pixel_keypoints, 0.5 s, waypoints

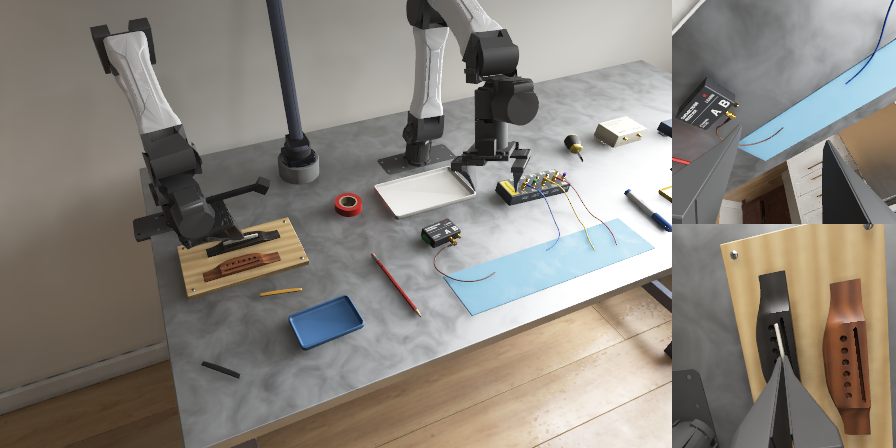R -195 22 940, 20 58 79, 41 68 -60, 2. L 316 -76 922, 12 92 37, 88 7 -47, 75. Camera 699, 0 -73 -68

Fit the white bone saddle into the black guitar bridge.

R381463496403512496405520500
